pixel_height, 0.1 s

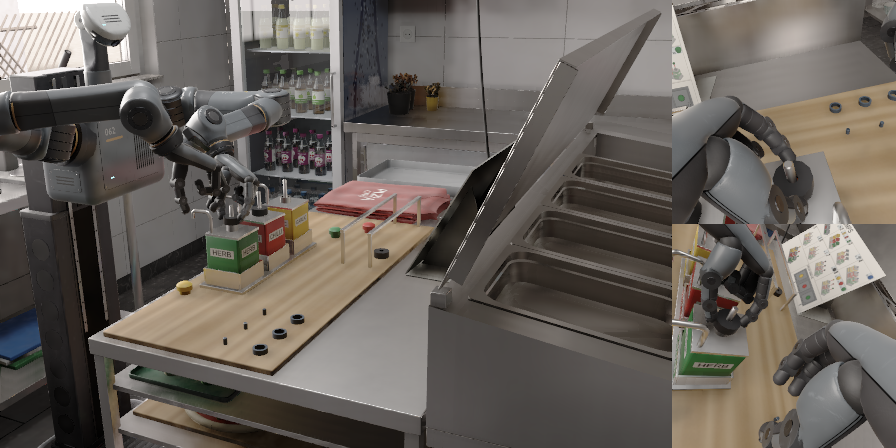R -277 415 1427, -3 100 -1, 88 3 48, 36, tips 17 21 124, 26 73 125, 6 73 125, -13 40 66. L -232 479 1567, -16 90 -40, -96 -5 27, 18, tips 17 -23 123, 26 -69 125, 6 -45 64, -14 -43 57. Base. Camera 649, -1 31 95, 100 2 0

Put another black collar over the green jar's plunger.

R198203233500500500501t500501500i500500500m500500500r500500500 L232215166500500500485t502489498i499509497m500500500r500500500
